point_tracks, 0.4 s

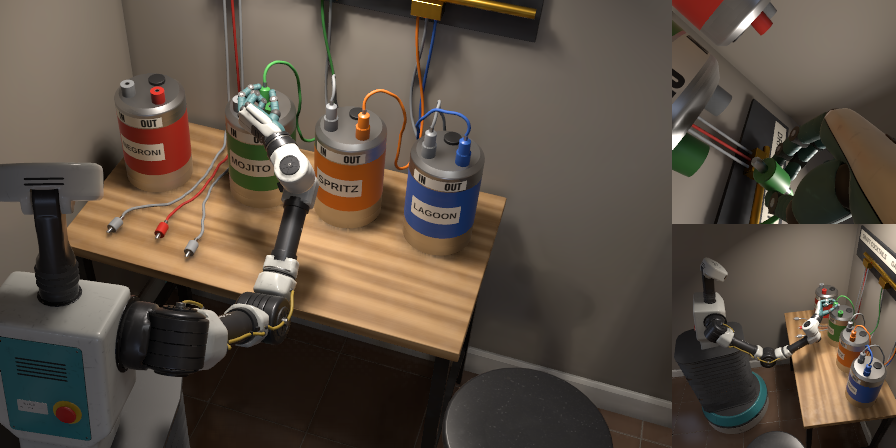R -156 -282 1986, 17 -83 52, -98 -20 -1, 16, tips 14 30 124, 24 63 126, 5 61 124, -10 43 56, -22 42 51. Base. Camera 2242, 3 -72 -69
0: (250.9, 135.9, 1.923)
1: (271.2, 94.1, 1.986)
2: (254.7, 90.6, 1.986)
3: (0.014, 0.030, 0.124)
4: (0.024, 0.063, 0.126)
5: (0.005, 0.061, 0.124)
6: (-0.010, 0.043, 0.056)
7: (-0.022, 0.042, 0.051)
base: (0.000, 0.000, 0.000)

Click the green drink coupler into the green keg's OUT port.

0: (257.1, 130.5, 1.972)
1: (272.8, 83.4, 2.016)
2: (263.0, 81.6, 2.015)
3: (0.018, 0.057, 0.114)
4: (0.021, 0.045, 0.120)
5: (0.005, 0.051, 0.120)
7: (-0.021, 0.041, 0.051)
